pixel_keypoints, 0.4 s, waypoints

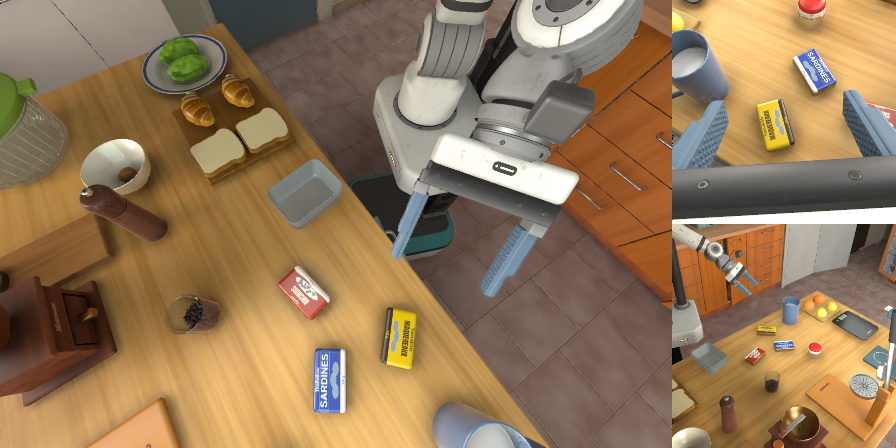R 114 42 283, -30 89 35, -92 -37 15, 88. Camera 551, -1 -37 -93

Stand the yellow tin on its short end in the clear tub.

R675425478679622469572573462
